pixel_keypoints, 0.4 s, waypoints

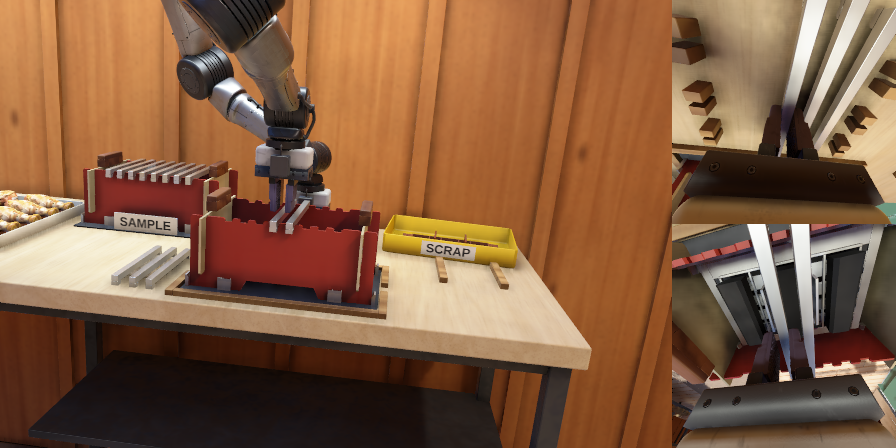R -97 -37 1030, -7 97 25, 99 10 -10, 16. L -67 22 1296, -7 97 25, 99 9 -9, 11. Base. Camera 1219, 7 -97 -25

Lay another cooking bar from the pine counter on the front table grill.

R386335496374433496396436495 L477356440480441442468439441 B500500500
